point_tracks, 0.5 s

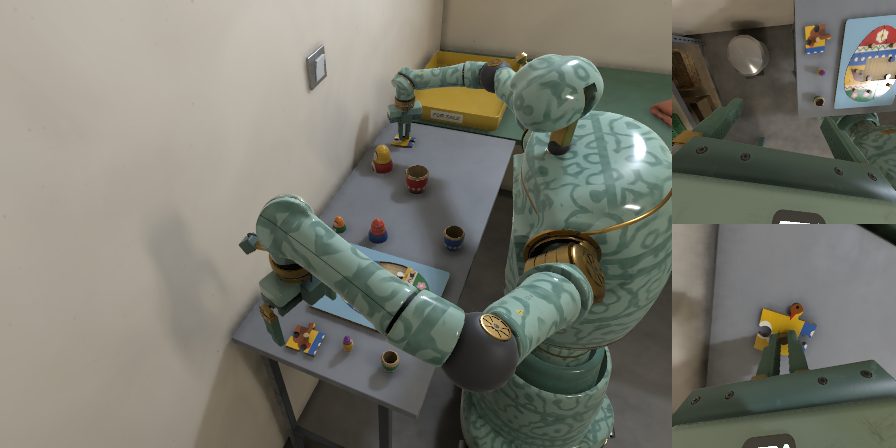R 243 -315 1641, 8 72 69, 99 -15 4, 12. L -51 151 767, 8 72 69, 69 -54 48, 110. Base. Camera 939, -8 -73 -68
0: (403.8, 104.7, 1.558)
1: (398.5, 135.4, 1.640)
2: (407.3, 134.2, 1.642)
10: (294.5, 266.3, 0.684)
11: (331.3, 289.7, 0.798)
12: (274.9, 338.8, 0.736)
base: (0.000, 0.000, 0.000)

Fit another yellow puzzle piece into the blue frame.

0: (403.9, 99.6, 1.544)
1: (400.2, 130.6, 1.627)
2: (405.8, 129.8, 1.627)
